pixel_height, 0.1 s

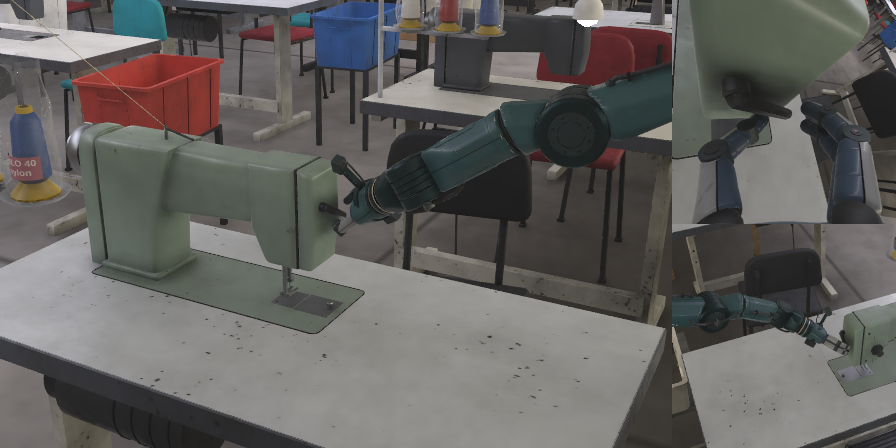R 12 517 1306, -42 51 76, 56 -52 65, 29, tips 0 -22 122, 10 22 123, -10 22 123. Camera 685, 0 38 93, 100 1 0

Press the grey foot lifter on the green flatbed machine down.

R345213167499500500501t500500500i500500500m500500500
